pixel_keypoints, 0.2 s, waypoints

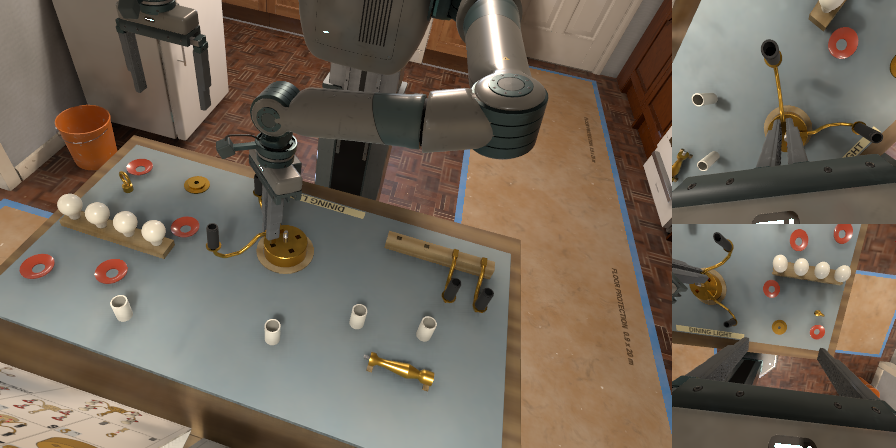R -317 -253 878, -10 67 73, -95 -28 13, 128. L -127 11 881, -14 74 66, -47 -63 61, 10. Base. Camera 757, 10 -67 -73

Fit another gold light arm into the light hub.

R326213500371318500303290500 L438433500433503496437512503 B500500500
